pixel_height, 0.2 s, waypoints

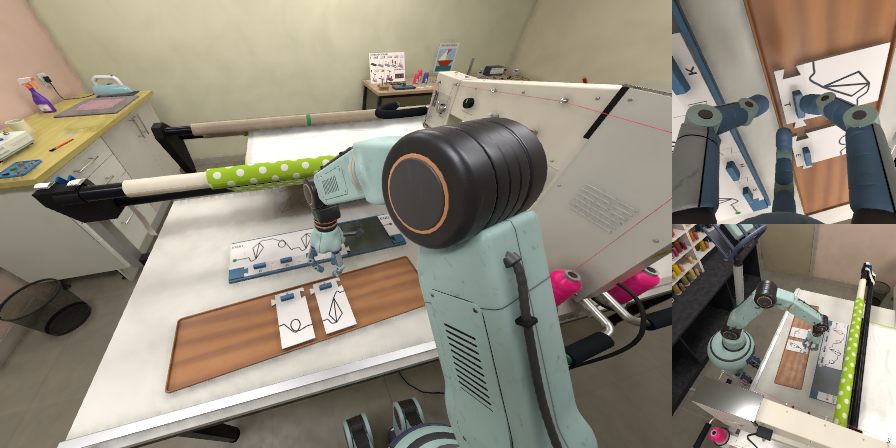R -18 555 389, 5 99 -16, -40 -13 -91, 35, tips 0 -25 146, 22 13 146, -22 13 147. Base. Head -14 44. Camera 630, 0 70 72, 100 0 0

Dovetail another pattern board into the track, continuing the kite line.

R328271076493458506501t500500499i500500500m500500499
